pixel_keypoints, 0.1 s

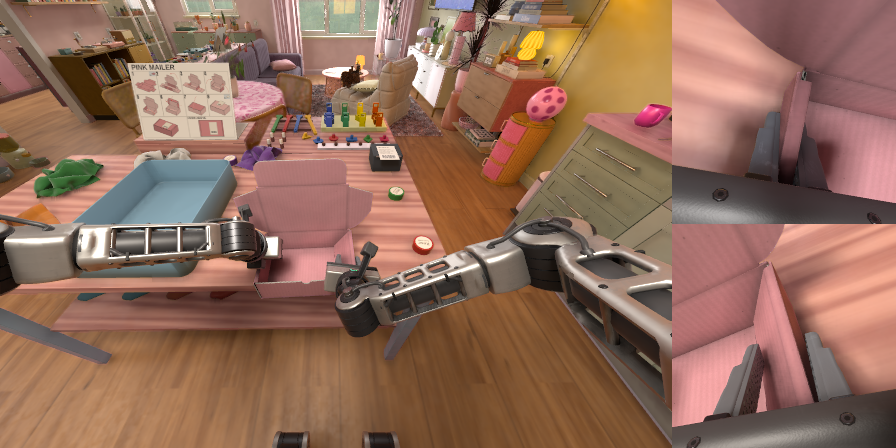R 30 93 571, -2 -24 97, 99 13 6, 37. L -185 82 611, -2 26 97, 100 -4 4, 9. Base. Head 0 45. Camera 1318, 0 -71 -71

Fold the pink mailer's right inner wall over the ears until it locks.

R513577498503554508522554499 L418539505436546505429547505 B500500500 E500500
